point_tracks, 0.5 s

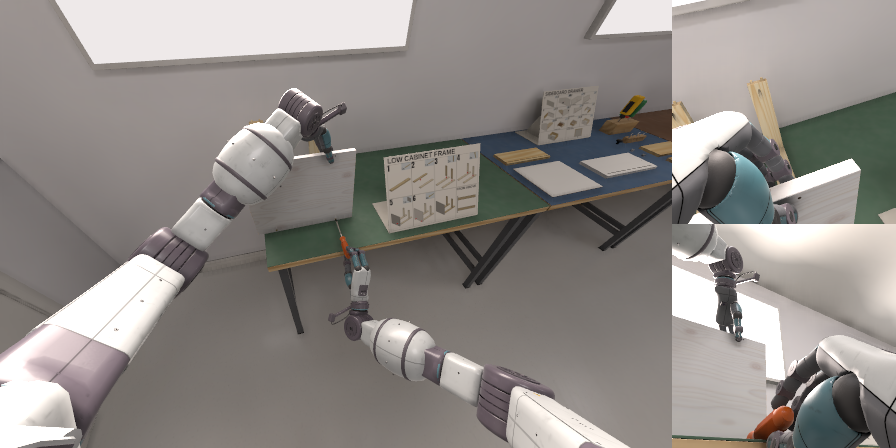R 51 116 902, -26 -68 69, 39 -72 -57, 16, tips 23 40 152, 35 83 154, 8 70 152. L -23 -230 819, 34 58 74, 27 70 -66, 12, tips 22 -45 151, 33 -78 154, 8 -78 154. Base. Head 2 46. Camera 1536, 0 -70 -72
0: (358.9, 281.0, 0.819)
1: (346.5, 257.0, 0.912)
2: (350.5, 250.9, 0.892)
3: (0.023, 0.040, 0.152)
4: (0.035, 0.083, 0.154)
5: (0.008, 0.070, 0.152)
10: (314.3, 124.6, 0.730)
11: (329.5, 158.1, 0.809)
12: (327.2, 153.3, 0.830)
13: (0.022, -0.045, 0.151)
14: (0.033, -0.078, 0.154)
15: (0.008, -0.078, 0.154)
base: (0.000, 0.000, 0.000)
head: (0.036, 0.802)

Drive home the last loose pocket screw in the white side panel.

0: (358.9, 280.9, 0.820)
1: (345.3, 258.8, 0.919)
2: (351.7, 248.9, 0.886)
3: (0.021, 0.030, 0.153)
4: (0.033, 0.088, 0.154)
5: (0.009, 0.086, 0.155)
10: (314.8, 126.7, 0.734)
11: (329.4, 159.2, 0.816)
12: (327.9, 156.2, 0.829)
13: (0.023, -0.065, 0.144)
14: (0.031, -0.062, 0.149)
15: (0.008, -0.066, 0.149)
